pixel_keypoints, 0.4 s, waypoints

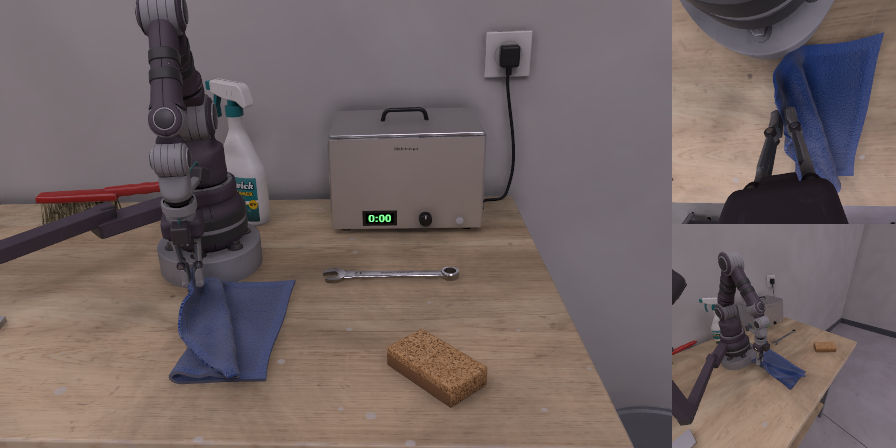R -205 74 907, 1 82 57, 99 -8 10, 4. Camera 497, -5 -91 -41

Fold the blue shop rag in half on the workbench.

R408435523402540521415536527
